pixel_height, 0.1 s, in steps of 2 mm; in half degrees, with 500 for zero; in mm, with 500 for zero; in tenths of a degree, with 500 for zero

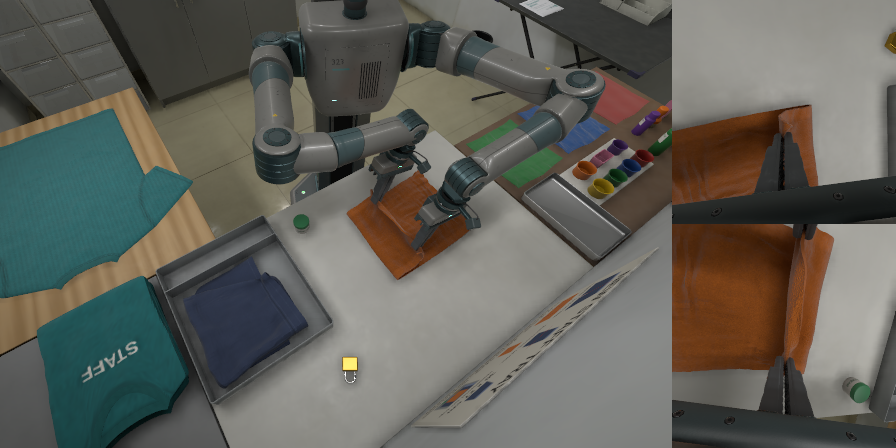R 132 825 595, -22 97 -14, -81 -26 -53, 4. L 238 826 439, -22 97 -14, -81 -26 -53, 3. Base. Camera 1715, 1 85 52, 100 -1 0

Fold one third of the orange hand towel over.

R382198433497500504498 L422242433497500504499 B500500500
